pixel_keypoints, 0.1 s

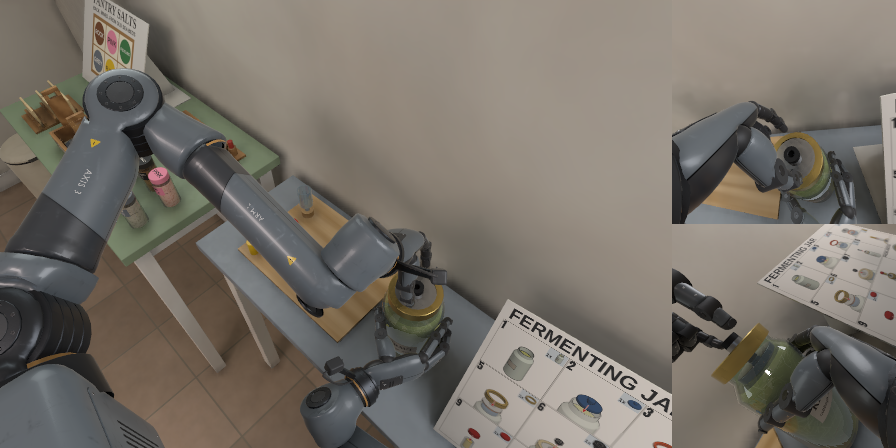R 137 174 781, 27 -70 66, 96 16 -22, 96, tips 17 -14 121, 29 109 122, 6 105 125, -18 104 121. L 129 93 708, 25 70 67, -32 71 -62, 41, tips 17 -9 123, 27 -89 124, 6 -44 73, -13 -41 65. Base. Camera 1630, -6 -63 -77

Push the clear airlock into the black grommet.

R563734500545632499604651501t500532503i507477506m502486501r491491502 L550481503562577506567538500t500497501i499508501m500500501r500501501
